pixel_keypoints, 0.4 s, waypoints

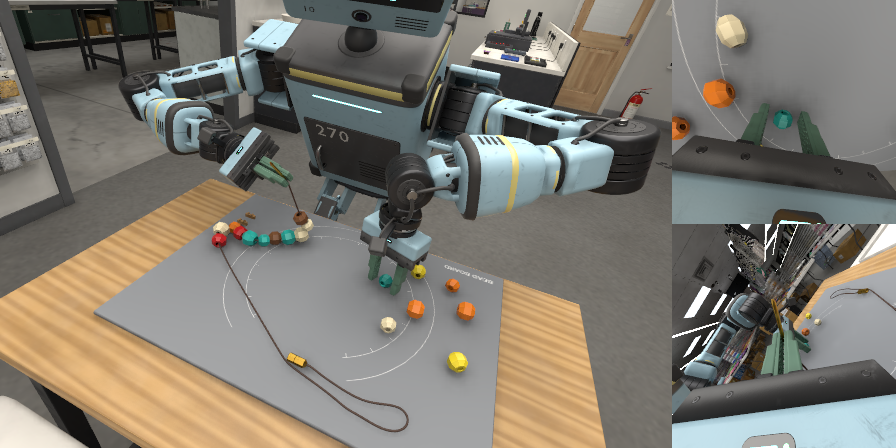R -96 -84 664, 75 44 -50, -57 80 -15, 4. L 90 105 682, -10 82 56, -72 -45 52, 41. Base. Camera 475, 11 -82 -56

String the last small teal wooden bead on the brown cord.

R406396500450424499444435501 L560504500542578485551586516 B500500500
